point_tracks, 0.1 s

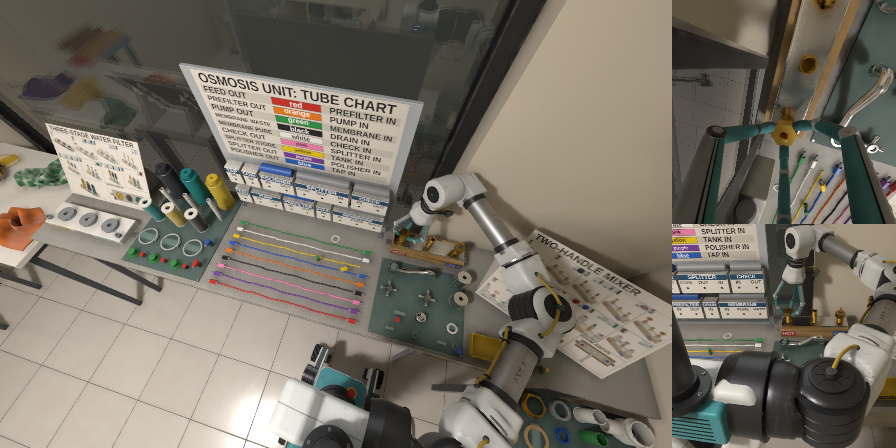R 255 33 1001, -13 42 90, -49 76 -43, 30, tips 0 -20 199, 19 11 199, -18 11 199. Base. Camera 971, 0 -51 -86
0: (417.3, 217.6, 0.893)
1: (406.8, 226.8, 1.012)
2: (401.6, 237.3, 0.990)
3: (0.000, -0.020, 0.199)
4: (0.019, 0.011, 0.199)
5: (-0.018, 0.011, 0.199)
base: (0.000, 0.000, 0.000)

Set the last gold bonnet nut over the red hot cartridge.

0: (416.5, 218.7, 0.894)
1: (406.8, 229.3, 1.009)
2: (401.4, 235.7, 0.996)
3: (0.000, -0.009, 0.196)
4: (0.001, 0.001, 0.193)
5: (-0.001, 0.001, 0.193)
